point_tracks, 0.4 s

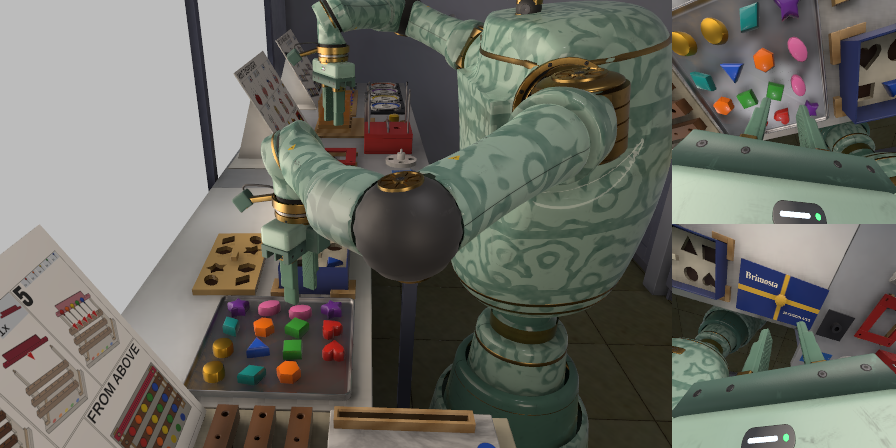R -5 -235 1168, 1 90 43, -47 -38 80, 36. L -53 96 795, 1 90 44, 53 -38 76, 36. Base. Camera 1367, -1 -90 -43
0: (332.2, 60.0, 1.117)
1: (338.7, 119.2, 1.146)
2: (327.0, 113.7, 1.191)
10: (296.8, 214.4, 0.742)
11: (310.7, 278.2, 0.817)
12: (288.7, 295.8, 0.774)
base: (0.000, 0.000, 0.000)

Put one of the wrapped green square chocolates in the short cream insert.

0: (332.1, 60.1, 1.117)
1: (338.7, 119.2, 1.146)
2: (326.9, 113.7, 1.191)
10: (293.9, 238.6, 0.741)
11: (308.0, 300.5, 0.815)
12: (285.8, 319.3, 0.772)
